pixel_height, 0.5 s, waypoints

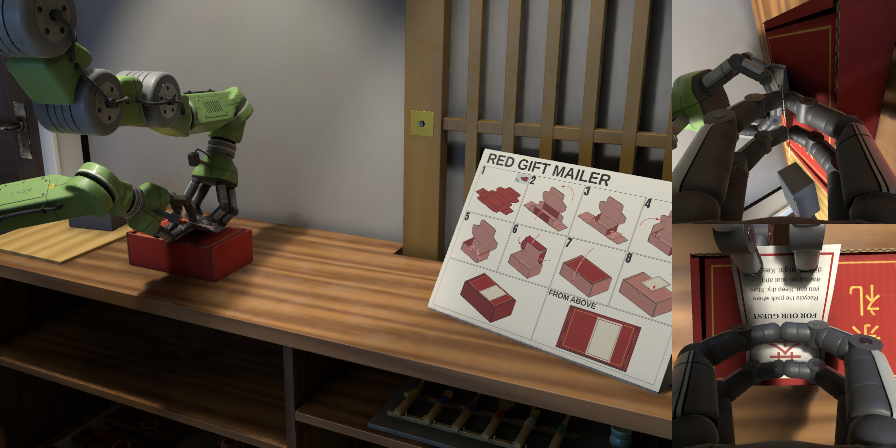R -279 495 1531, -22 89 -40, -88 0 48, 0, tips 18 -9 130, 18 4 130, -18 6 128, -18 -7 128. L -308 463 1475, 42 46 78, -38 87 -31, 0, tips 18 6 146, 18 -7 146, -18 -1 145, -18 12 146. Base. Camera 572, 0 31 95, 100 2 0

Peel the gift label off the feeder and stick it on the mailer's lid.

R201223085499500501501t500501499i500499499m500499501r500502501 L183220108500500500500t500494497i500508497m500507497r500494497 B500500500
